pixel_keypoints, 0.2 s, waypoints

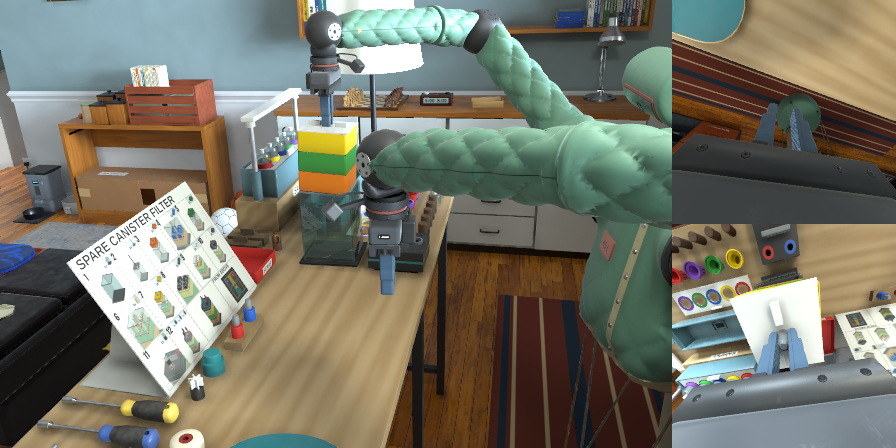R -21 -250 1502, 3 92 39, -25 39 -89, 13. L 84 95 1006, 5 92 39, 15 -39 91, 21. Base. Camera 717, -5 -92 -39

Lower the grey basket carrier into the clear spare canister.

R487279505490352501488355508 L547484501550578500549596500 B500500500
